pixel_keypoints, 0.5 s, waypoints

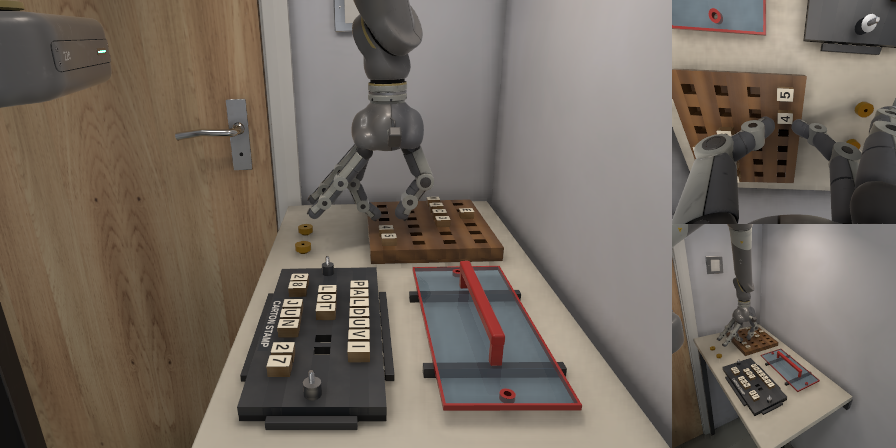R 86 -27 838, 4 93 36, -100 2 5, 22, tips 0 -25 175, 30 120 161, 0 21 176, -30 124 158. Camera 354, -4 -93 -36

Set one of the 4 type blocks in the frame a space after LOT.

R550372501565477502535478502t500497501i500505495m500504502r500501499
